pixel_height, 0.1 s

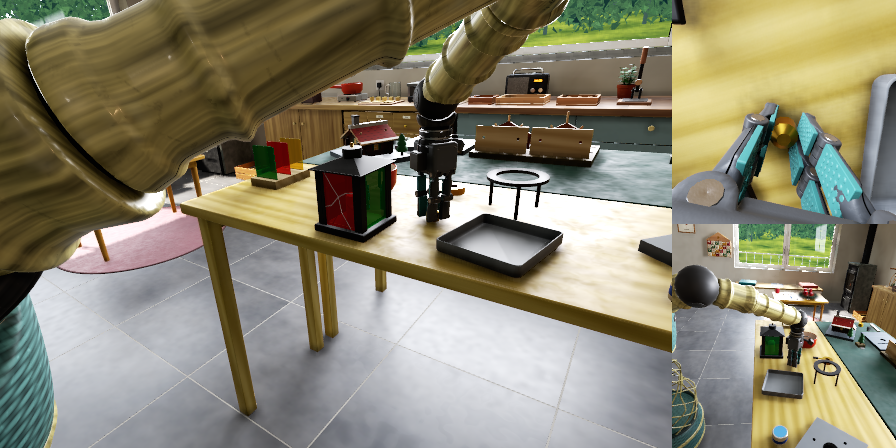R 187 311 792, 0 100 0, 34 0 -94, 25. Camera 334, -3 38 92, 100 7 0

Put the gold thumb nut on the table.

R432211018500500500475
